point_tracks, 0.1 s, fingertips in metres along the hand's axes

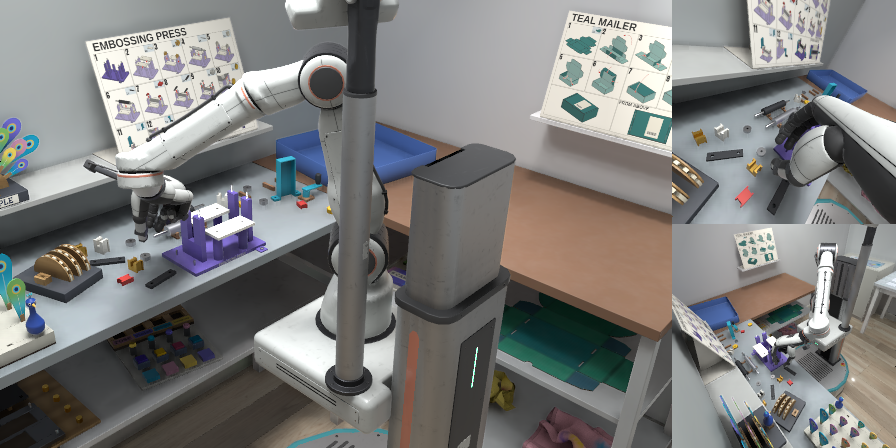R -430 11 1651, -27 76 59, 29 -52 80, 27, tips 22 43 176, 33 91 178, 9 92 177, -14 57 93, -30 55 84. Base. Camera 889, 2 -89 -46
0: (154.4, 186.7, 1.580)
1: (142.7, 233.3, 1.632)
2: (153.0, 222.5, 1.670)
3 thumb: (0.022, 0.043, 0.176)
4 index: (0.033, 0.091, 0.178)
5 middle: (0.009, 0.092, 0.177)
6 ring: (-0.014, 0.057, 0.093)
7 little: (-0.030, 0.055, 0.084)
base: (0.000, 0.000, 0.000)

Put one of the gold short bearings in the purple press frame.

0: (149.6, 197.6, 1.575)
1: (137.7, 242.5, 1.632)
2: (151.7, 231.3, 1.670)
3 thumb: (0.021, 0.041, 0.177)
4 index: (0.033, 0.093, 0.178)
6 ring: (-0.014, 0.057, 0.094)
7 little: (-0.030, 0.056, 0.085)
